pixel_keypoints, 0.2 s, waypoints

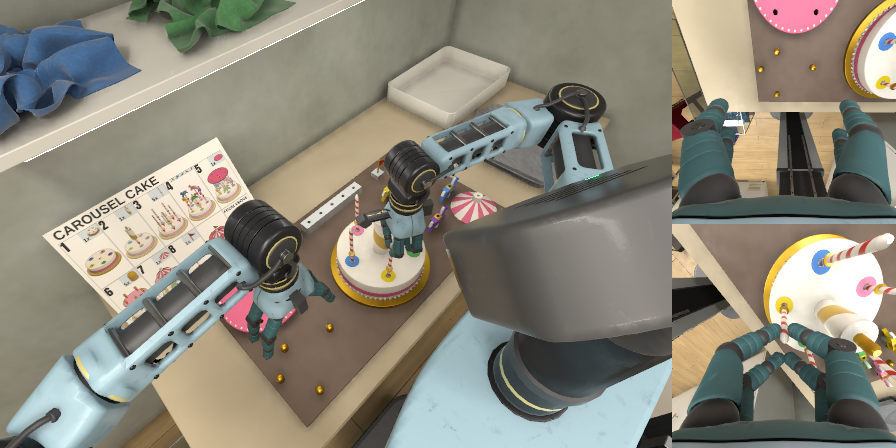R 132 45 737, 6 61 79, -25 -76 60, 5, tips 18 -10 131, 19 11 131, -19 7 131, -19 -7 130. L -71 150 581, 6 62 79, 72 -57 40, 112, tips 19 66 131, 19 -66 131, -19 -66 131, -19 66 131. Base. Camera 1664, -6 -61 -79

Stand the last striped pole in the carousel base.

R569465477566532476560513484t500492500i500507500m500509500r500492500 L443581500 B500500500
